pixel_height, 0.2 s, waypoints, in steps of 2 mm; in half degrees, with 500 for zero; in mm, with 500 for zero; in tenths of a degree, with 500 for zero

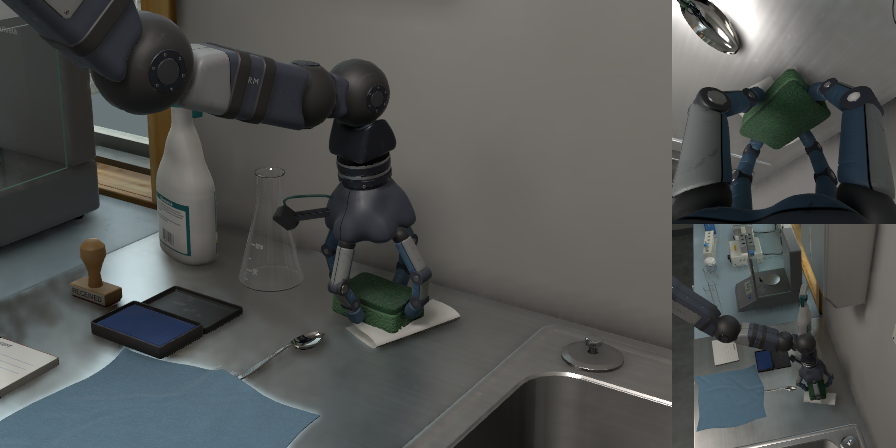R 52 552 1185, 12 99 9, 64 -15 75, 63, tips 0 -40 147, 46 0 147, 0 39 146, -47 1 147. Base. Camera 1498, 0 36 93, 100 0 0

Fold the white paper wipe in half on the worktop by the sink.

R377294474500500500499t500501500i495500499m500500500r505500500 B500500500
